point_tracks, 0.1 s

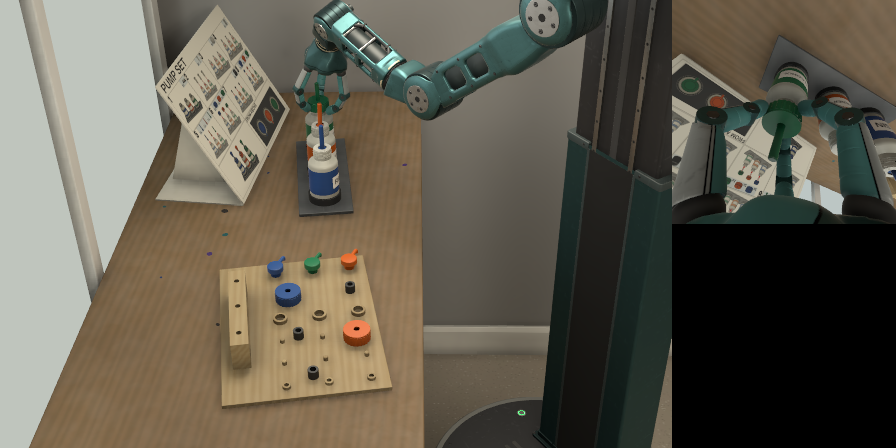R -36 -258 2103, -14 78 61, 0 61 -79, 39, tips 0 -29 151, 23 13 151, -24 14 151. Base. Camera 1094, -5 -83 -56
0: (325.8, 53.1, 2.030)
1: (318.2, 95.8, 2.126)
2: (317.7, 110.0, 2.079)
3: (0.000, -0.029, 0.151)
4: (0.023, 0.013, 0.151)
5: (-0.024, 0.014, 0.151)
base: (0.000, 0.000, 0.000)

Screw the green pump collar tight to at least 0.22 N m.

0: (322.4, 54.7, 2.020)
1: (322.3, 97.0, 2.117)
2: (312.4, 107.1, 2.086)
3: (0.000, -0.023, 0.149)
4: (0.015, 0.008, 0.148)
5: (-0.016, 0.009, 0.148)
